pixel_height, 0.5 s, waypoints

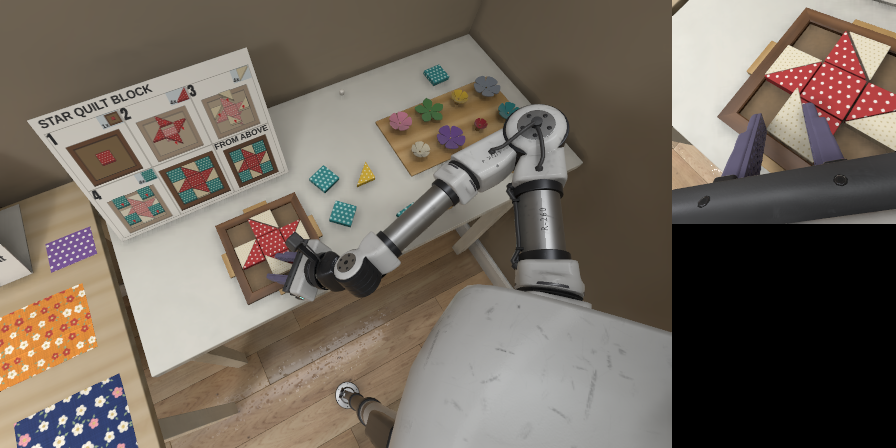R -101 759 223, -70 67 24, 32 -1 95, 36. Base. Camera 814, 3 92 39, 100 -3 0

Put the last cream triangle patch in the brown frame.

R276269049500499500490 B500500500
